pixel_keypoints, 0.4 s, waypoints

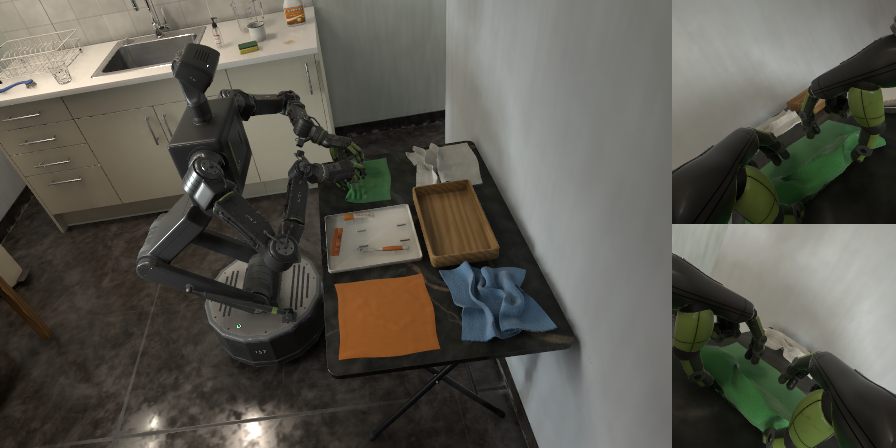R 59 -152 1646, 48 43 76, 81 -56 -20, 56, tips 15 11 125, 24 82 125, 6 82 126, -10 40 66, -21 39 59. L 55 -211 1712, 48 81 34, -81 25 54, 55, tips 15 -12 124, 24 -82 125, 7 -82 125, -10 -40 66, -21 -39 59. Base. Camera 1029, -15 -73 -66

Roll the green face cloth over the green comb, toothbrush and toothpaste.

R502411505507448506528428505t500500500i500501500m500499500r500500500l500500500 L501373505506421506526411504t500501500i500499500m499499500r500500499l500500500 B500500500
